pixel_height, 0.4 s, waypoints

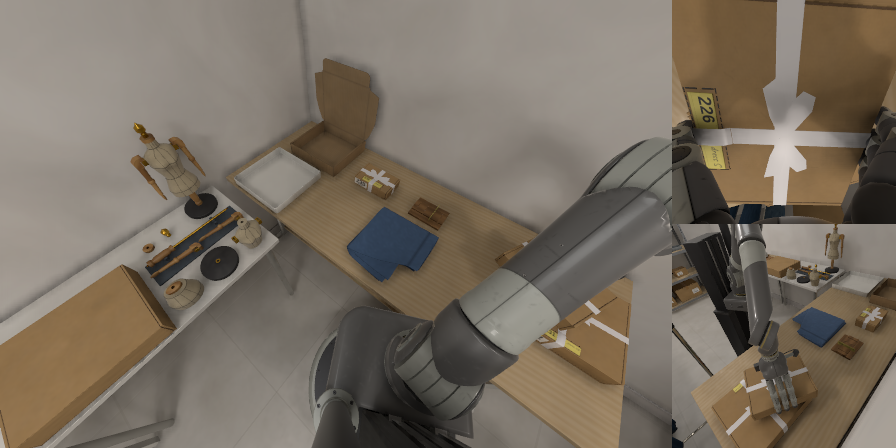R 718 710 264, 0 100 0, 92 0 40, 152, tips 0 -115 159, 30 113 163, 0 113 163, -30 113 163. Base. Camera 836, 0 83 55, 100 0 0

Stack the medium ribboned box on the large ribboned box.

R576294124500461499500t500512507i500494504m500491506r500494504 B500500500
